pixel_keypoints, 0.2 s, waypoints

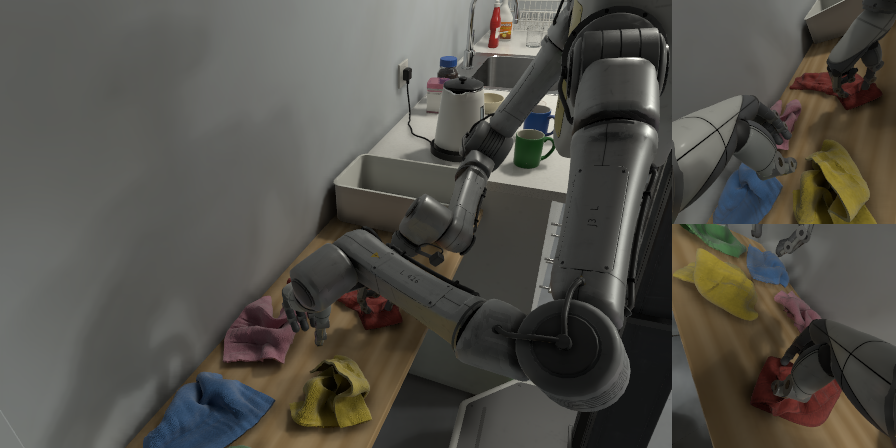R 94 181 1141, 7 84 53, -99 13 -9, 16, tips 15 29 134, 16 75 135, 7 47 80, -11 43 72. L -40 195 953, 6 84 54, 43 47 -77, 30, tips 15 -27 134, 25 -73 135, 6 -74 135, -11 -74 131. Camera 818, -6 -84 -54

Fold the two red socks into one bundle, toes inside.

R540556500547621500536622501t501508500i500492500m500500500r500500500 L472581500482668502473645498t500500500i500499500m500499501r500500500
